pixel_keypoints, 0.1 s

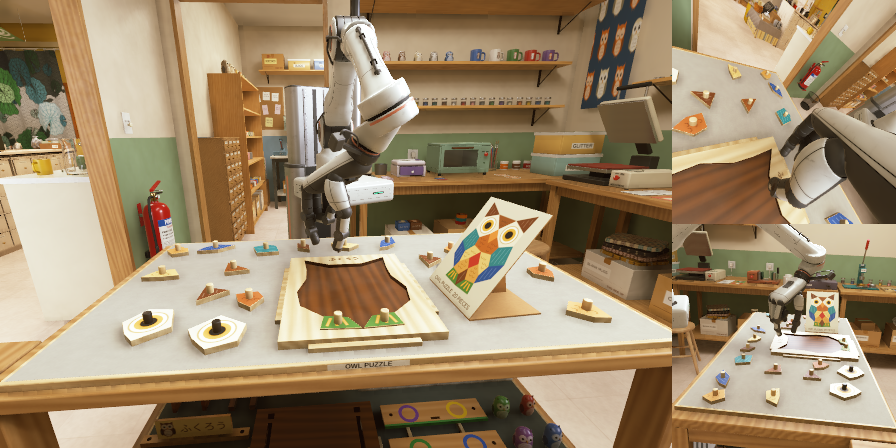R -22 33 669, 1 97 26, -73 -17 66, 26, tips 21 33 177, 22 99 178, 9 62 106, -14 57 94, -31 56 84. Base. Camera 1119, -1 -96 -27

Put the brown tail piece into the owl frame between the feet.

R479434570484515572476508570t500500500i500500500m500500500l500500499 B500500500
